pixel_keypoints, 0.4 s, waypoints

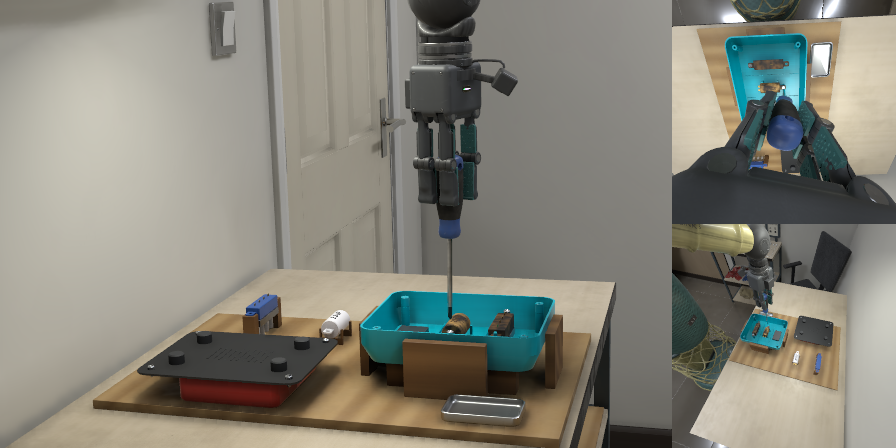R 135 -45 1319, 4 98 20, -60 18 -78, 31. Base. Camera 1339, -4 -98 -20

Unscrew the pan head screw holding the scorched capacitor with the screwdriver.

R608290499618439484602439514 B500500500
